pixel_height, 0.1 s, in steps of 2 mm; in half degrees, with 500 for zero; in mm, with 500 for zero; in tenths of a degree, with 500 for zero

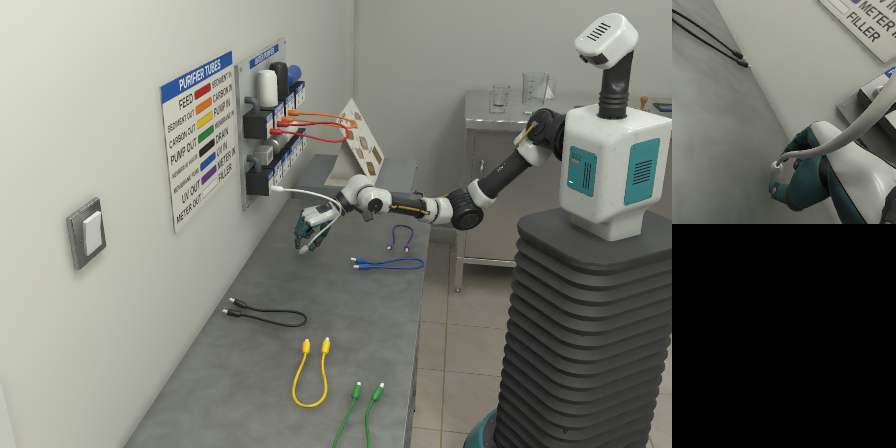R -83 814 1709, -39 92 3, -83 -34 -45, 16, tips 15 25 124, 15 69 125, 7 44 74, -10 40 66, -21 39 59. Base. Camera 1668, 0 40 92, 100 0 0

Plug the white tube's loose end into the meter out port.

R304247425500500500499t499500500i500500500m500499500r500500499l500500500
